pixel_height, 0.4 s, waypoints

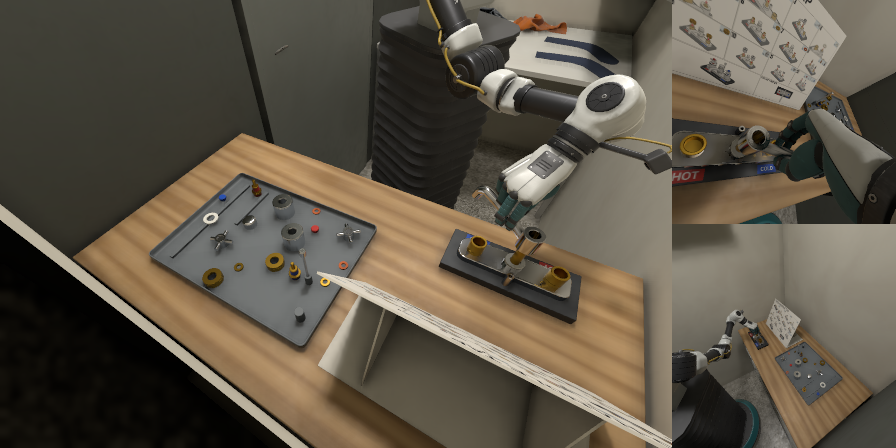R 318 452 383, -3 100 5, -87 0 -50, 12, tips 14 33 124, 23 60 125, 7 60 125, -10 43 56, -22 42 51. Base. Camera 589, -3 76 65, 100 4 0

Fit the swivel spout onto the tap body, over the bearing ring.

R511219134500501501488t502519493i499491497m499490496r500500500l501500500 B500500500
